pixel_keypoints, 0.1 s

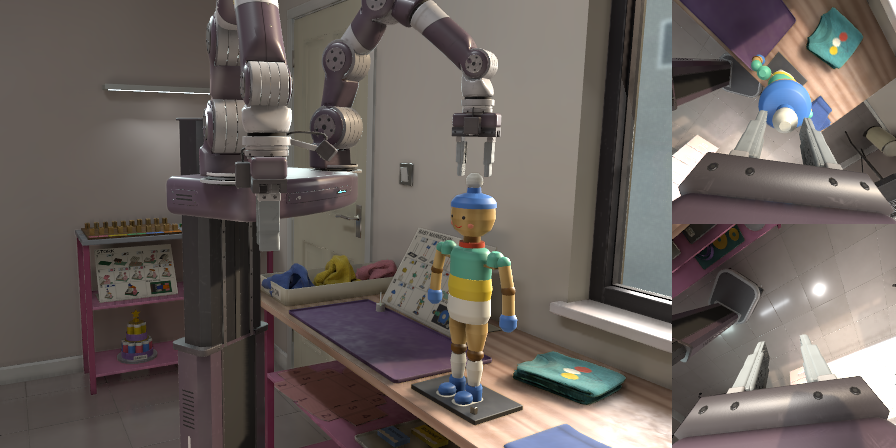R -101 23 897, -1 99 15, 19 15 -97, 45. L 302 -117 1317, -1 99 16, 89 8 -44, 47. Base. Camera 606, 1 -99 -15

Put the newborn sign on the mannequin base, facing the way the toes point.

R431400500 L637323516650405517619404514 B500500500
